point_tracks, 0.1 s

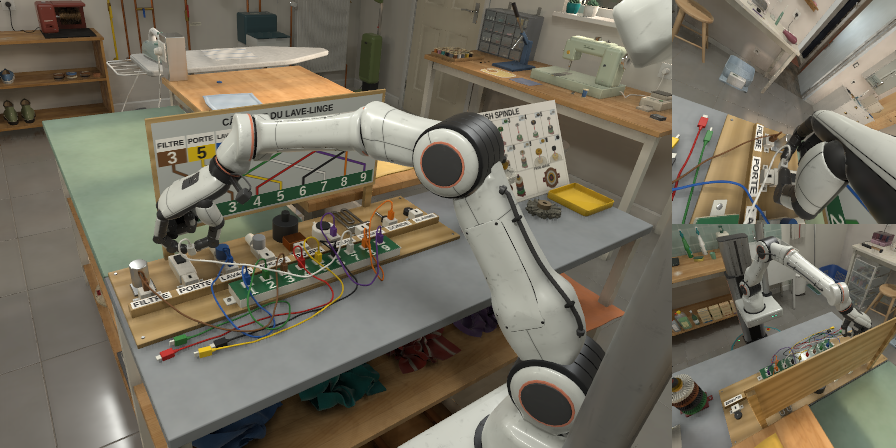R -305 57 1053, -7 79 61, -99 2 -15, 1, tips 21 50 155, 27 81 158, 9 64 88, -14 61 79, -32 59 72. Base. Camera 727, 6 -86 -51
0: (183.9, 203.8, 0.979)
1: (195.4, 249.7, 1.054)
2: (185.3, 249.9, 1.051)
3: (0.021, 0.050, 0.155)
4: (0.027, 0.081, 0.158)
5: (0.009, 0.064, 0.088)
6: (-0.014, 0.061, 0.079)
7: (-0.032, 0.059, 0.072)
base: (0.000, 0.000, 0.000)

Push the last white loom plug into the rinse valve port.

0: (189.8, 204.6, 1.005)
1: (196.8, 255.3, 1.062)
2: (187.5, 254.1, 1.063)
3: (0.025, 0.075, 0.142)
4: (0.031, 0.055, 0.141)
5: (0.009, 0.065, 0.088)
7: (-0.031, 0.060, 0.072)
